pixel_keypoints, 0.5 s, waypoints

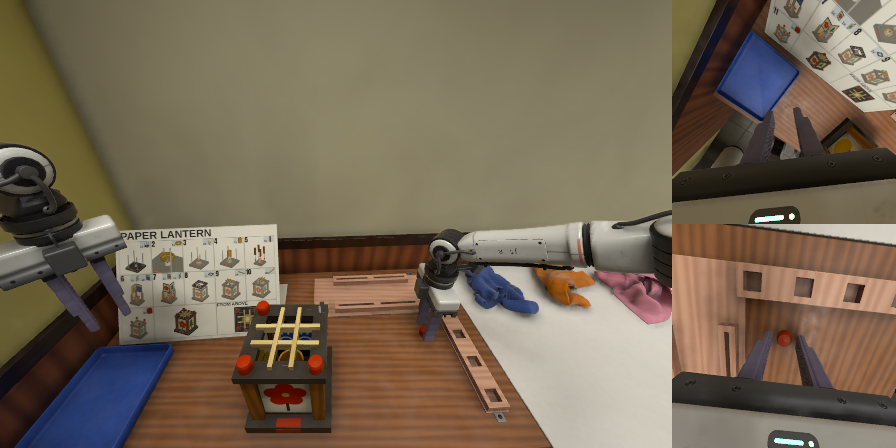R 231 270 632, 0 87 50, 2 50 -87, 40. L -396 158 422, 0 87 50, 66 -38 66, 32. Base. Camera 1374, 0 -87 -50

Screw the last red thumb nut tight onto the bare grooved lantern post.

R597607505583643500590669511 L236552500289621496255647504 B500500500
